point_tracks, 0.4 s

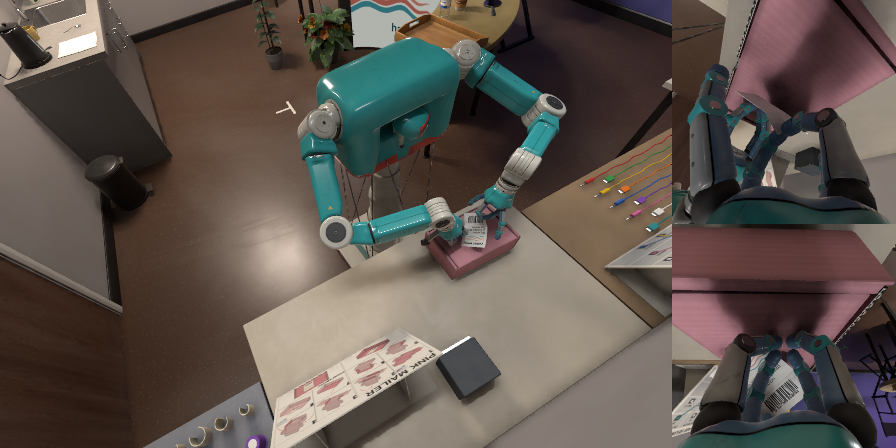R 400 34 1071, 53 30 79, 20 -95 23, 12, tips 0 -12 122, 12 0 123, 0 14 123, -13 0 123. L 471 -15 1022, -18 70 69, 95 -7 32, 0, tips 0 6 110, 76 0 122, 0 -4 111, -75 0 122. Base. Camera 1035, -11 -56 -82
0: (445.3, 222.3, 0.976)
1: (454.0, 237.8, 1.067)
2: (455.1, 228.6, 1.075)
3: (0.000, -0.012, 0.122)
4: (0.012, 0.000, 0.123)
5: (0.000, 0.014, 0.123)
6: (-0.013, 0.000, 0.123)
10: (502.9, 189.3, 0.938)
11: (485.0, 218.0, 1.025)
12: (480.0, 218.4, 1.019)
13: (0.000, 0.006, 0.110)
14: (0.076, 0.000, 0.122)
15: (0.000, -0.004, 0.111)
16: (-0.075, 0.000, 0.122)
base: (0.000, 0.000, 0.000)

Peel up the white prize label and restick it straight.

0: (445.2, 224.4, 0.986)
1: (453.0, 242.5, 1.075)
2: (454.9, 227.5, 1.087)
3: (0.000, -0.032, 0.129)
4: (0.033, 0.000, 0.129)
5: (0.000, 0.014, 0.124)
6: (-0.014, 0.000, 0.124)
10: (504.2, 189.6, 0.938)
11: (485.8, 218.3, 1.024)
12: (480.8, 218.7, 1.018)
13: (0.000, -0.006, 0.101)
15: (0.000, 0.016, 0.087)
